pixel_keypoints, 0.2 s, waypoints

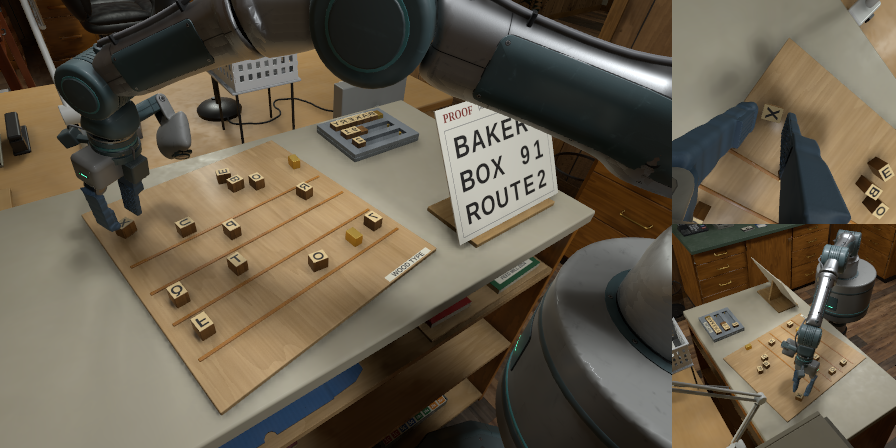R -359 -28 708, -23 63 75, 46 -61 65, 34. Base. Camera 514, 3 -75 -66

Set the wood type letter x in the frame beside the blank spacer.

R285397502 B500500500
